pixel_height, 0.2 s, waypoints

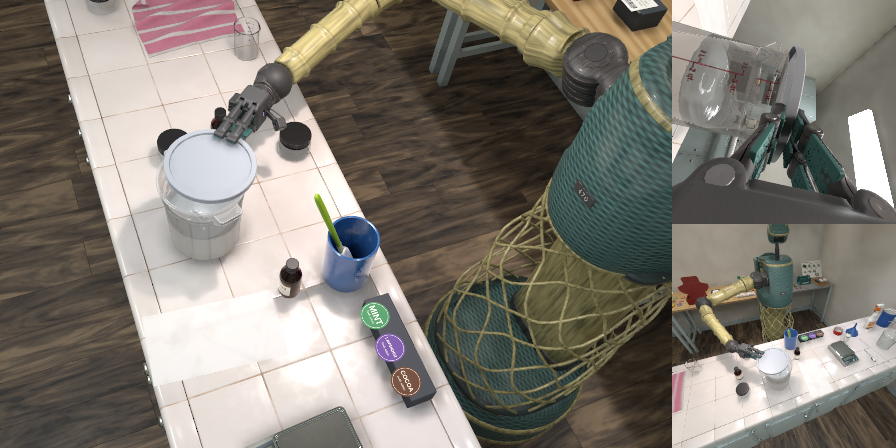R -91 1141 961, -39 -14 -91, 5 -99 13, 10. Camera 1359, 10 83 55, 99 -12 0

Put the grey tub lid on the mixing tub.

R227138216500500500540
